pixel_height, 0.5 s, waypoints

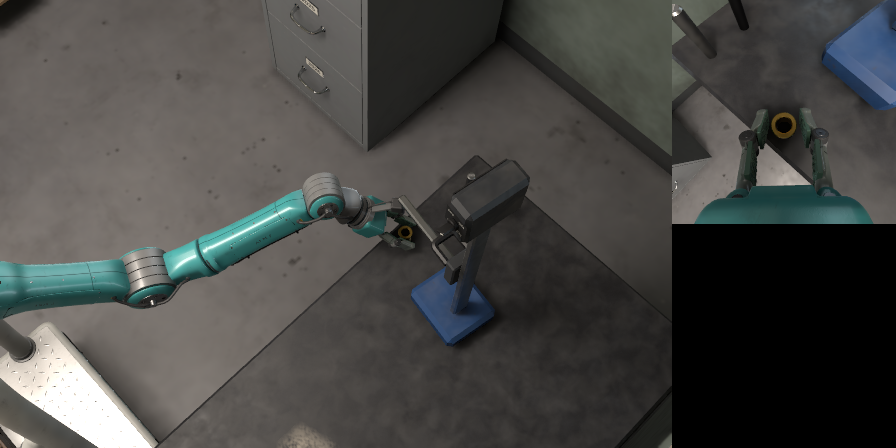R 93 1816 756, 72 69 -6, -8 0 -100, 40. Camera 1841, -3 92 39, 100 3 0

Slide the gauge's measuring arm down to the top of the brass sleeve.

R405232027500500500506
